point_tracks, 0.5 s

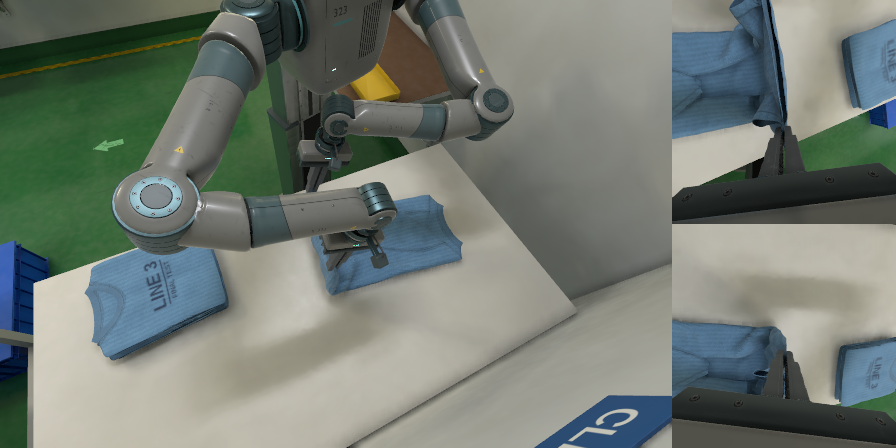R -7 102 763, -29 52 80, -92 8 -39, 4. L -70 -102 873, -29 52 80, -92 8 -39, 4. Base. Camera 921, 5 -49 -87
0: (347.7, 240.9, 0.667)
1: (336.5, 263.0, 0.768)
2: (327.5, 264.2, 0.758)
10: (321.4, 158.7, 0.776)
11: (306.5, 187.7, 0.868)
12: (314.6, 187.4, 0.877)
base: (0.000, 0.000, 0.000)

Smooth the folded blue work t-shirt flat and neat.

0: (349.1, 240.5, 0.668)
1: (336.8, 262.7, 0.768)
2: (329.5, 263.7, 0.760)
10: (322.0, 158.3, 0.777)
11: (307.8, 187.3, 0.869)
12: (314.4, 187.0, 0.877)
